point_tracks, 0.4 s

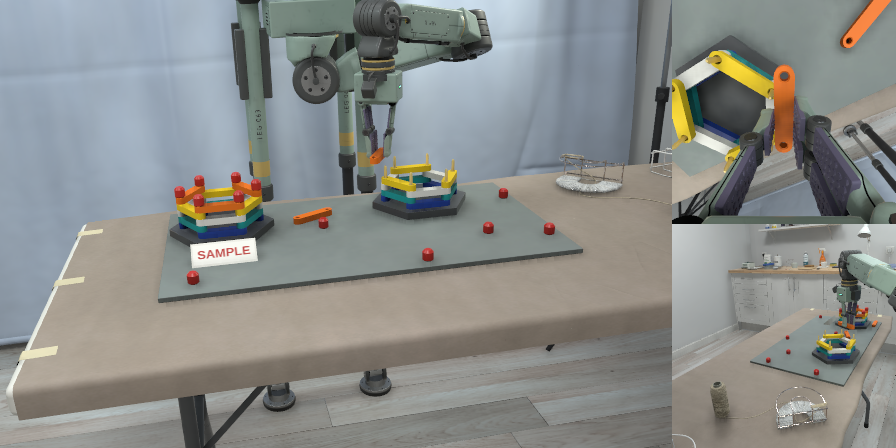R 87 -152 1343, 4 94 35, -95 -7 30, 17. Base. Camera 470, -4 -93 -36
0: (377.6, 85.3, 1.301)
1: (387.8, 146.6, 1.338)
2: (369.7, 145.9, 1.349)
base: (0.000, 0.000, 0.000)

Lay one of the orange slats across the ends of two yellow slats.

0: (388.7, 85.0, 1.320)
1: (394.3, 145.2, 1.359)
2: (384.6, 144.7, 1.366)
